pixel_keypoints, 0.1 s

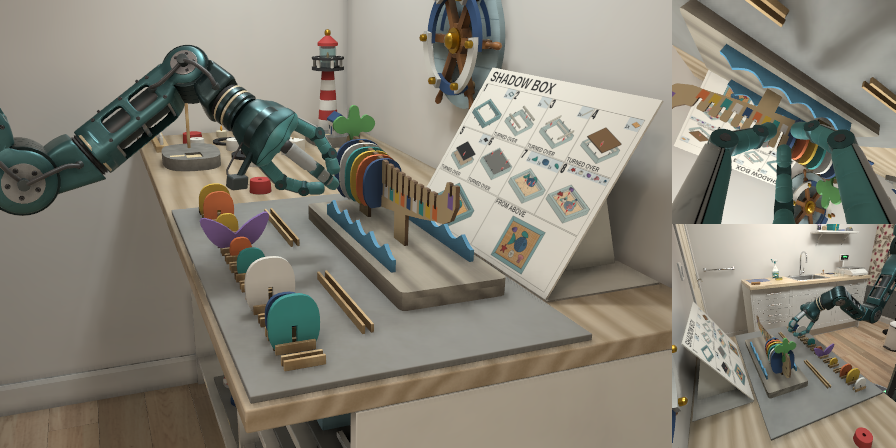R -16 -68 1044, 71 53 46, -36 -29 89, 22, tips 0 -19 152, 16 9 152, -18 10 153. Base. Camera 406, 0 -95 -32

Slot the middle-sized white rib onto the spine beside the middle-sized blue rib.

R406378459475456463466446460t500500500i500500500m501500500 B500500500
